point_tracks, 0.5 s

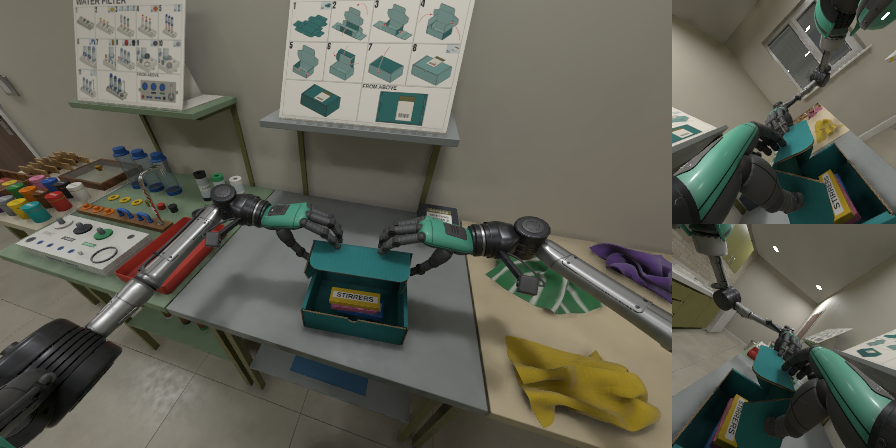R 127 73 495, -64 51 58, -75 -59 -30, 72, tips 14 2 124, 21 89 125, 4 90 125, -13 90 122, -27 92 108. L -32 54 520, 63 67 39, -74 39 54, 72, tips 15 -3 124, 21 -89 125, 4 -91 125, -12 -90 122, -27 -87 110. Base. Head 4 38. Camera 559, 0 -77 -64
0: (451.3, 229.7, 0.425)
1: (412.2, 270.9, 0.509)
2: (381.7, 246.2, 0.481)
3: (0.014, 0.002, 0.124)
4: (0.021, 0.089, 0.125)
5: (0.004, 0.090, 0.125)
6: (-0.013, 0.090, 0.122)
7: (-0.027, 0.092, 0.108)
10: (279.3, 209.5, 0.474)
11: (305.3, 255.2, 0.545)
12: (336.0, 240.7, 0.496)
13: (0.015, -0.003, 0.124)
14: (0.021, -0.089, 0.125)
15: (0.004, -0.091, 0.125)
16: (-0.012, -0.090, 0.122)
17: (-0.027, -0.087, 0.110)
base: (0.000, 0.000, 0.000)
head: (0.071, 0.656)

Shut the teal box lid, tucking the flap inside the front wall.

0: (447.0, 251.3, 0.425)
1: (410.9, 292.2, 0.503)
2: (380.4, 276.3, 0.468)
3: (0.016, 0.006, 0.124)
5: (0.005, 0.088, 0.126)
10: (278.6, 229.8, 0.473)
11: (302.6, 275.3, 0.537)
12: (327.8, 270.4, 0.487)
13: (0.015, -0.009, 0.124)
14: (0.021, -0.086, 0.125)
15: (0.004, -0.088, 0.125)
16: (-0.012, -0.085, 0.122)
17: (-0.028, -0.087, 0.110)
